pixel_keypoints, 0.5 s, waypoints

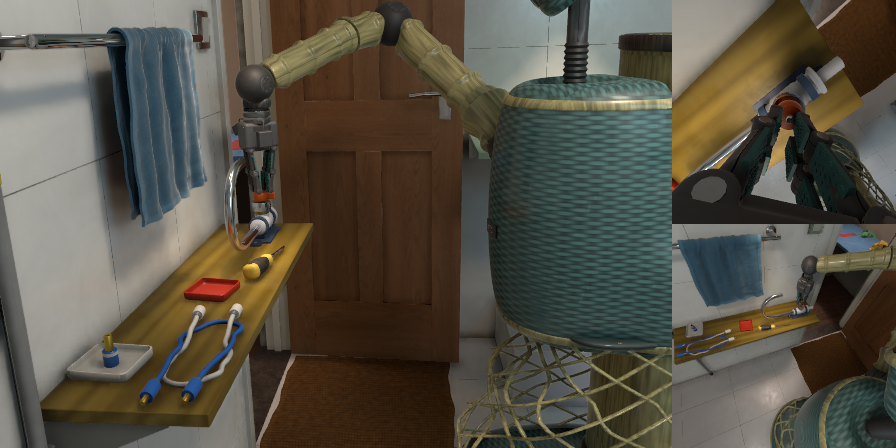R -175 -93 1549, 3 96 27, 88 -15 44, 16. Base. Camera 457, -4 -96 -27

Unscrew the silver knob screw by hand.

R416364500413438512425440489 B500500500
